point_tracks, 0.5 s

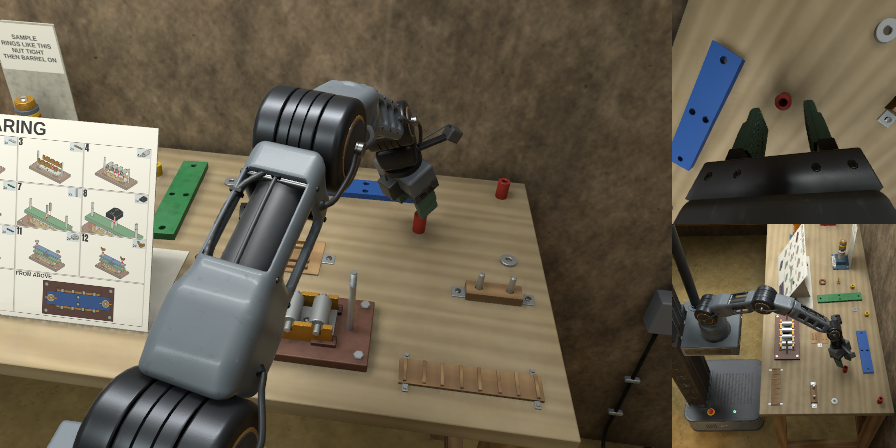R 143 -43 1055, 33 57 75, 58 50 -64, 46. Base. Camera 1522, 3 -80 -60
0: (398.2, 154.5, 0.965)
1: (403.1, 190.2, 1.076)
2: (428.1, 207.9, 1.034)
base: (0.000, 0.000, 0.000)

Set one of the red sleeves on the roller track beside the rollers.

0: (401.6, 155.7, 0.973)
1: (406.4, 189.6, 1.086)
2: (432.1, 206.7, 1.044)
